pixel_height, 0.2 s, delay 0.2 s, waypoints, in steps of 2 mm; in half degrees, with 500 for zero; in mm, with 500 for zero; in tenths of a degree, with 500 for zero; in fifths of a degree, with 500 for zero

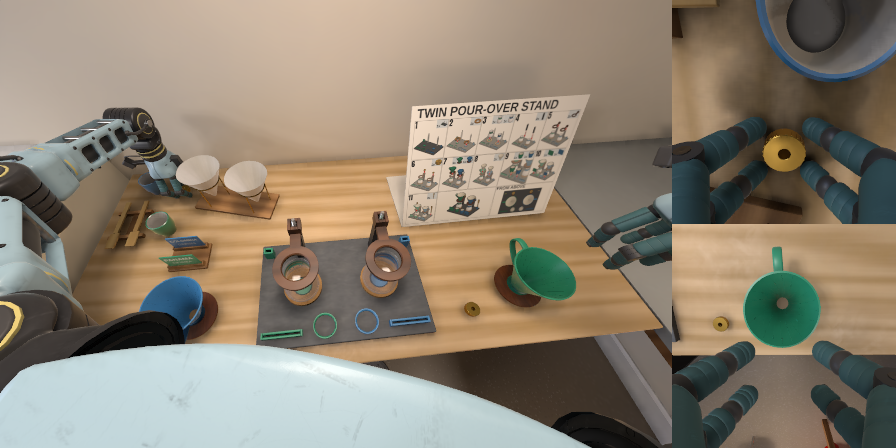R 435 318 157, 0 100 0, 99 0 10, 40, tips 19 -28 131, 19 28 131, -19 29 131, -19 -28 131. L -463 542 472, 0 100 0, -10 0 99, 25, tips 18 21 131, 19 -20 131, -19 -20 131, -19 20 131. Base. Head 12 57. Camera 1338, 0 84 54, 100 0 0

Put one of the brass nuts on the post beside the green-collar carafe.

R623249510501500500501i500499500m500501500r500500500 L183188398500502500485t500491500i500509500m500509500r500491500 B500500500
